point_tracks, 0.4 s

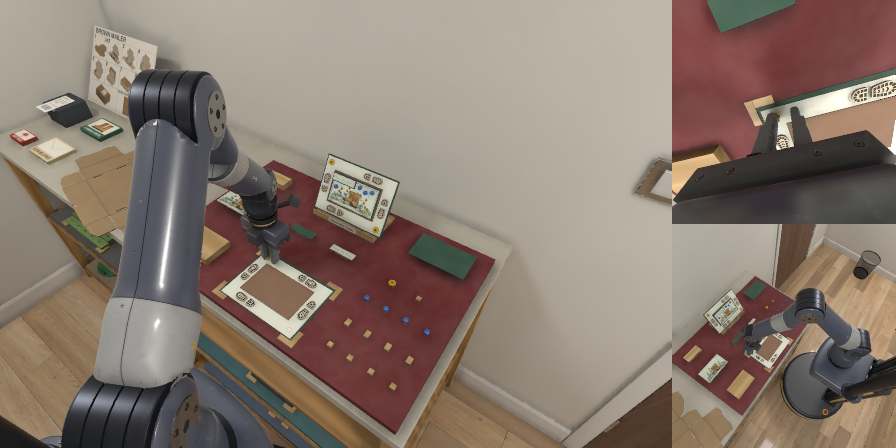R -164 79 971, 1 72 69, 81 40 -43, 22. Base. Camera 764, -1 -72 -69
0: (262.8, 219.8, 0.888)
1: (263.3, 251.2, 0.980)
2: (275.6, 258.5, 0.962)
base: (0.000, 0.000, 0.000)

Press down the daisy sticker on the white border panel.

0: (262.7, 215.9, 0.879)
1: (263.2, 248.0, 0.971)
2: (275.6, 255.3, 0.953)
